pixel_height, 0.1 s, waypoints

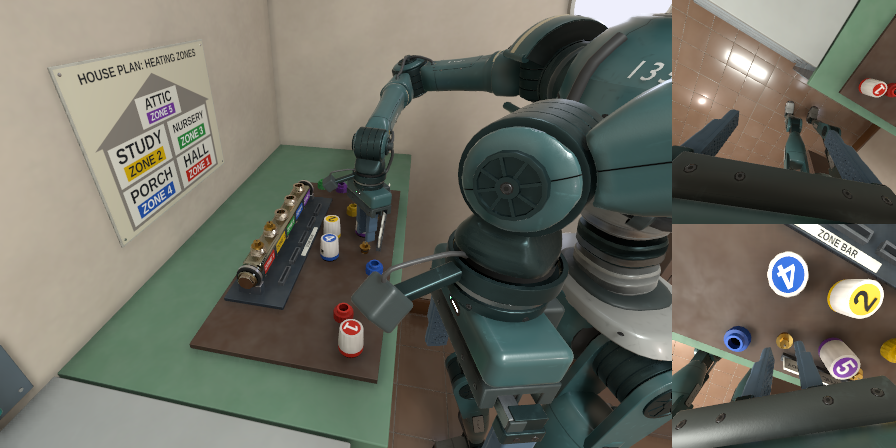R 68 450 660, 0 100 0, -44 0 90, 27. L 106 285 174, 0 100 0, -7 0 100, 110. Base. Camera 520, 0 54 84, 100 0 0

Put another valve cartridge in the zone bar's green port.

R365232068500501500500 L458390236 B500500500
